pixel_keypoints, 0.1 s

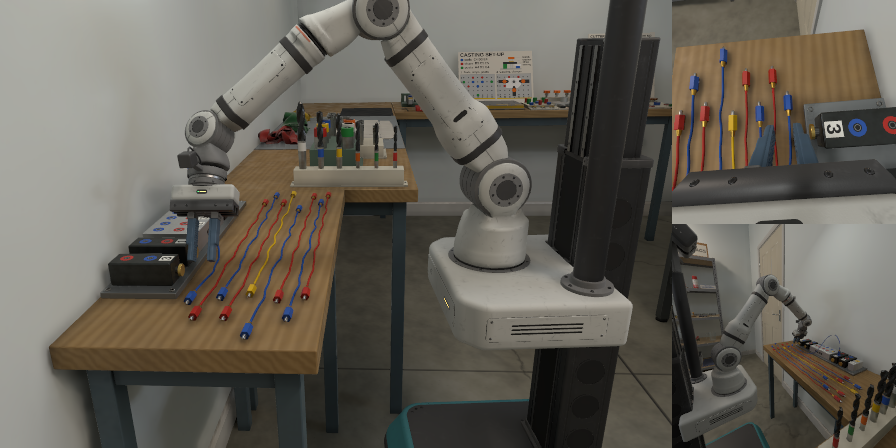R -233 53 928, -1 97 -23, -100 0 6, 23. Base. Camera 411, -2 -94 -33

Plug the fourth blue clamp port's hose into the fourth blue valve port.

R359472472368574472343575472 B500500500
